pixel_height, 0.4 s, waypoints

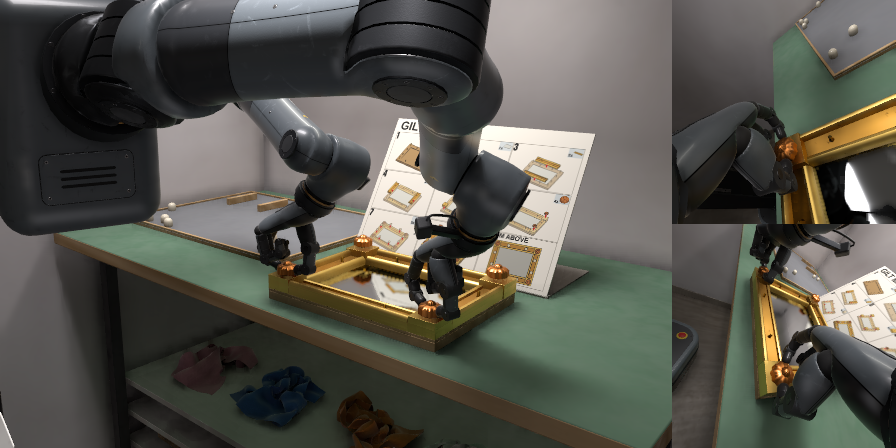R 138 345 860, -2 100 0, -30 -1 96, 16, tips 16 24 107, 26 68 109, 6 45 64, -13 42 57. L -80 346 1030, -1 100 0, 90 1 -44, 17, tips 17 -24 108, 26 -69 109, 6 -45 64, -13 -42 57. Base. Camera 393, 0 25 97, 100 -1 0

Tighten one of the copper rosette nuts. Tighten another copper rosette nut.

R432312047500500500499t500499500m500500500r500499500 L284272047500500500499t500501500m500500500r500500500 B500500500
